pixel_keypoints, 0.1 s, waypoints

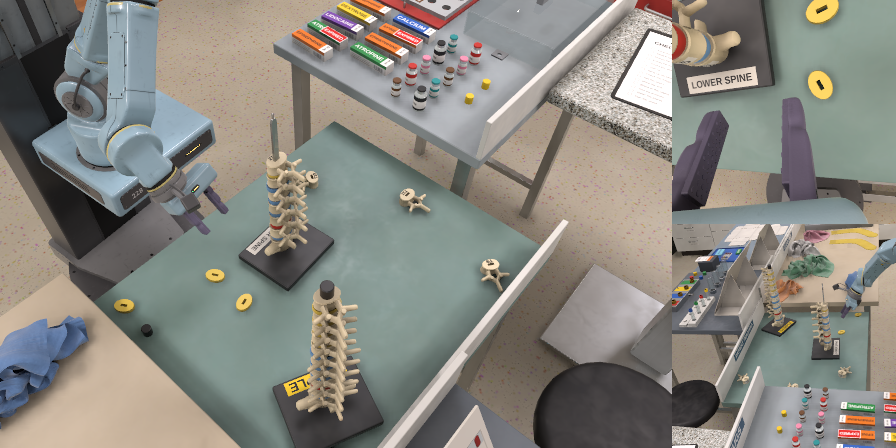R -236 3 1052, 51 69 52, -56 72 -41, 41. Base. Camera 967, 2 -62 -78

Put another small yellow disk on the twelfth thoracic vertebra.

R321476547373528542353564537 B500501500
